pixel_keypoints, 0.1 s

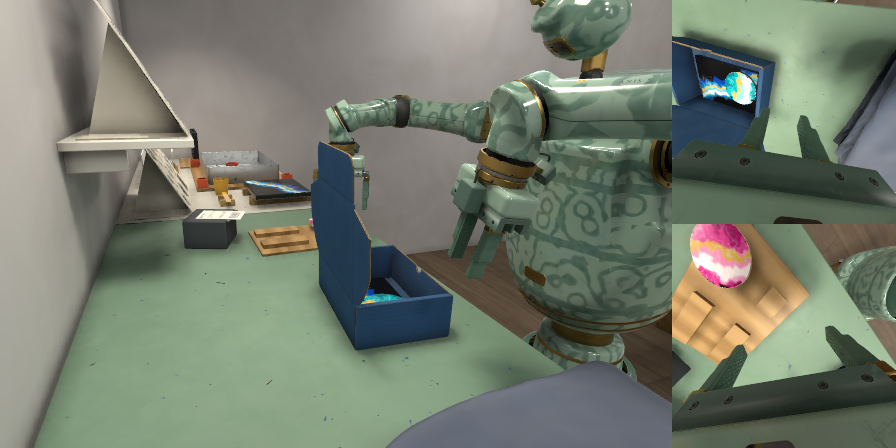R 12 -53 1073, -1 96 29, 98 6 -16, 110. L 181 49 585, -21 87 44, 25 48 -84, 40. Base. Camera 391, 2 -95 -30

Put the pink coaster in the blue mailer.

R497397546474461549521466541 B500500500
